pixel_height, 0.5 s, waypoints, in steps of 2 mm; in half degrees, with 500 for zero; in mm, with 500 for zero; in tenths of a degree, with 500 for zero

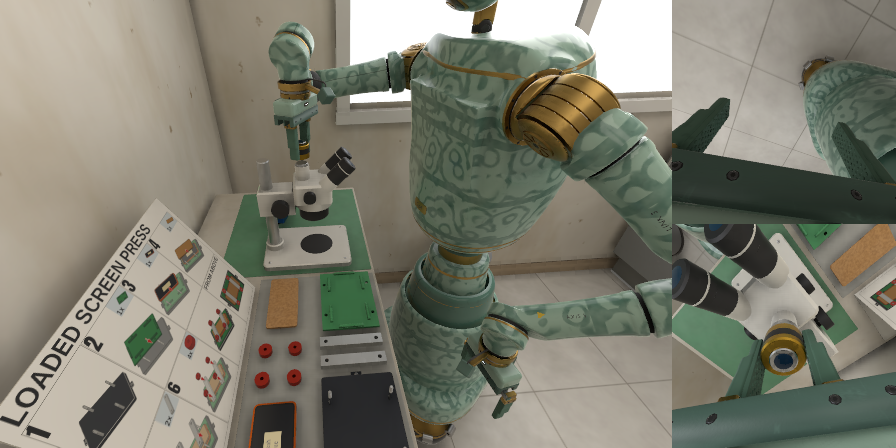R -88 289 716, 0 100 -1, -41 -1 -91, 39. L 310 716 391, 0 100 0, -25 0 97, 110. Base. Camera 1340, -1 57 82, 100 2 0

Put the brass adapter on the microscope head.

R299154521501509500490 L480385312 B500500500
